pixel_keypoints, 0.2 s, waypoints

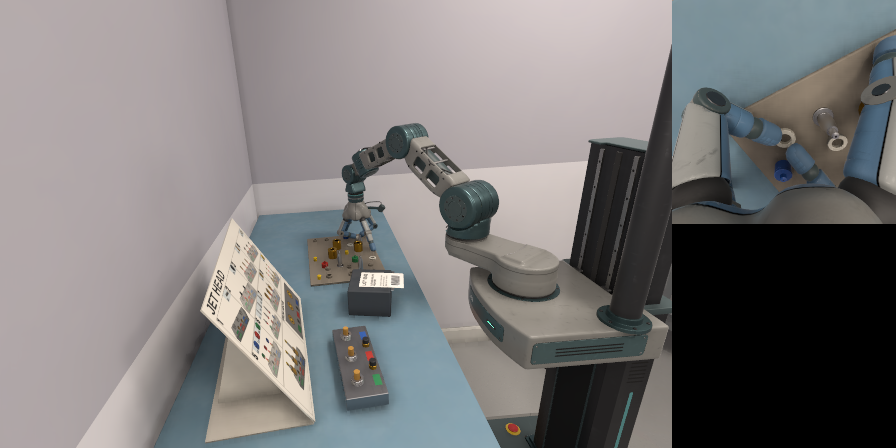R 85 64 1414, 7 94 33, -92 19 -35, 14, tips 0 -16 127, 120 0 142, 0 17 127, -119 0 142. Base. Camera 568, -6 -93 -35

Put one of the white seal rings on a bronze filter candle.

R519476498523520497519522500t500501499i493500505m500497498r507500505 B500500500
